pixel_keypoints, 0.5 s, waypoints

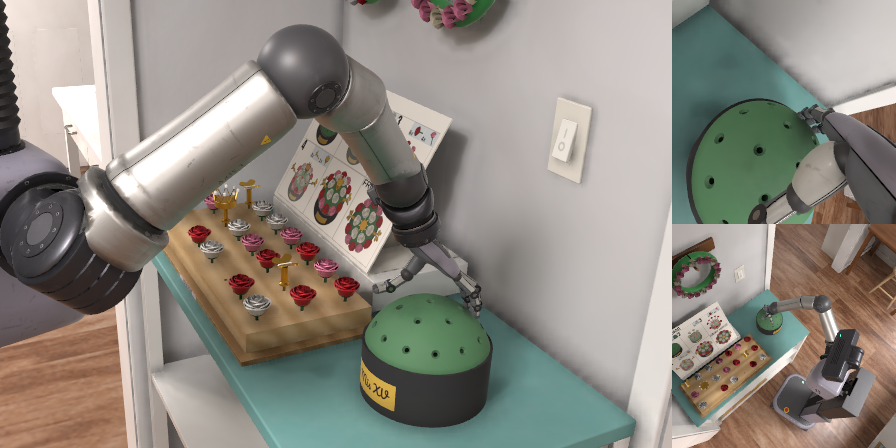R 121 116 1110, -30 90 33, 94 21 27, 81, tips 13 -31 89, 18 111 89, 3 115 88, -11 113 86. Base. Camera 1503, 3 -92 -39

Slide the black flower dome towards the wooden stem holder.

R555520490492620488556643489t500500501i499491506m500480509r501491505 B500500500
